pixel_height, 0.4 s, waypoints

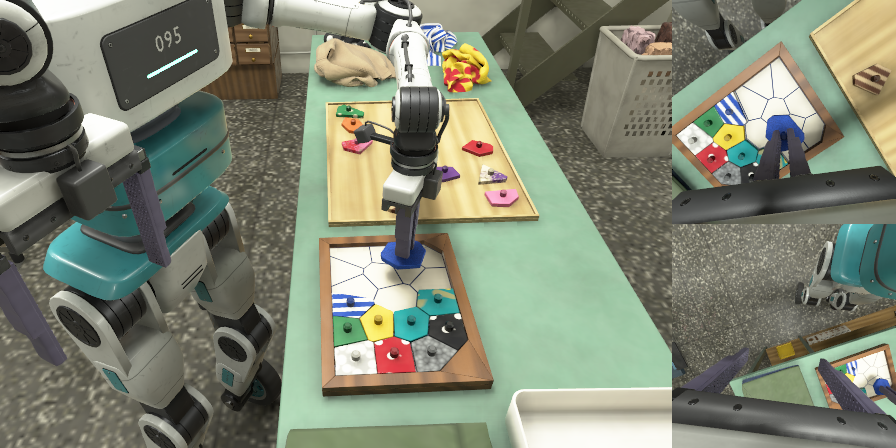R -229 377 347, 0 100 0, 46 0 89, 128. L 107 601 665, 0 100 1, 42 -1 91, 13. Base. Camera 687, -1 64 77, 100 2 0

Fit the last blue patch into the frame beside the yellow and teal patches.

R108296310500500500500 L397280055499479500487 B500500500
